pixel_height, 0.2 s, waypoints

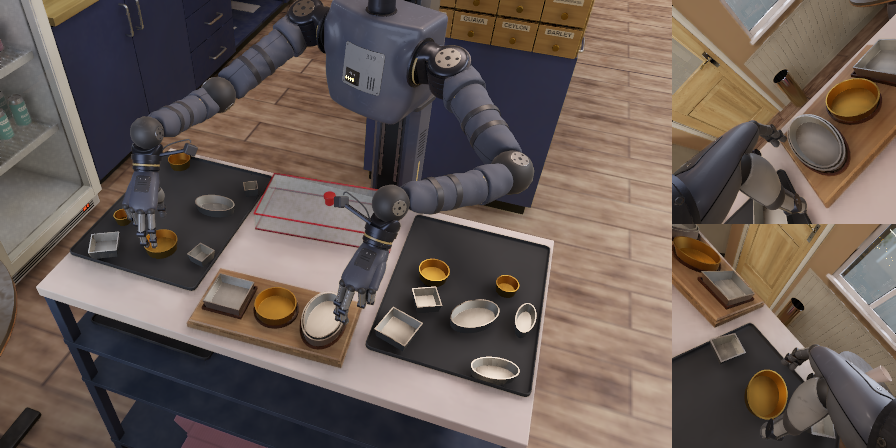R -405 969 1034, 0 100 0, -7 0 -100, 88, tips 15 -5 124, 24 98 125, 6 98 125, -10 40 66, -22 39 60. L 55 954 805, 0 100 0, 51 0 86, 84, tips 15 3 125, 24 -96 126, 6 -96 125, -10 -40 66, -22 -39 59. Base. Camera 1039, 1 68 74, 100 -2 0

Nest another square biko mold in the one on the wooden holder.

R156226070500500500501t500500500m500500500r500500500l500500500 L376305080500505500500t500500500i500500500m500500500r500500500l500500500
